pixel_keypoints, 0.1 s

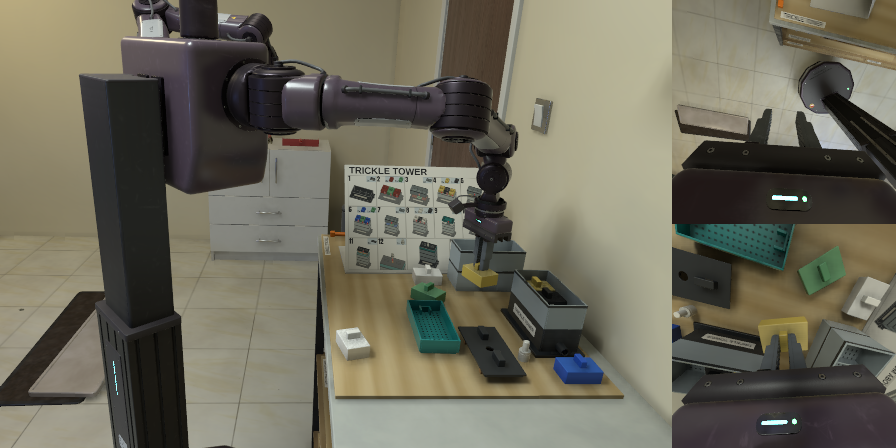R 336 91 1151, -4 94 34, -39 -32 86, 11. L -210 -255 1424, -4 94 34, 17 34 -92, 34. Base. Camera 584, 5 -94 -34

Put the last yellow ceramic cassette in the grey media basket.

R656470485652547489647542482 L426301500426368500426363500 B500500500
